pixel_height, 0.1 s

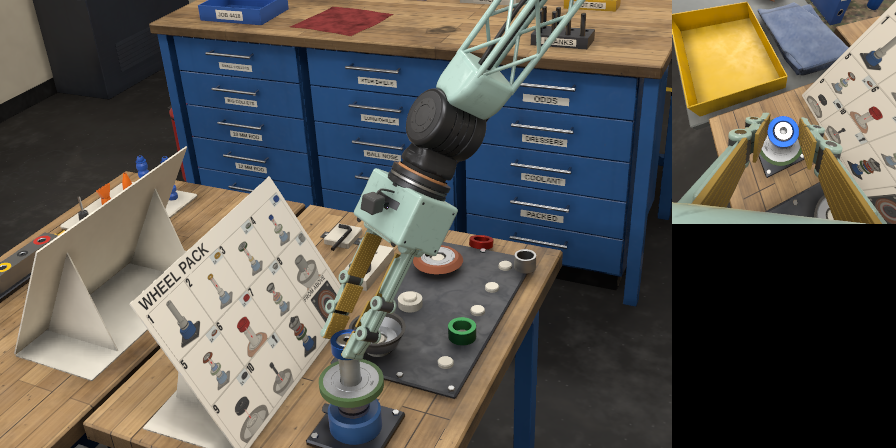R -55 792 1033, -49 82 -30, -53 0 85, 47. Camera 977, -5 50 86, 100 9 0

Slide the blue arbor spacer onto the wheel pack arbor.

R348351151500500500489
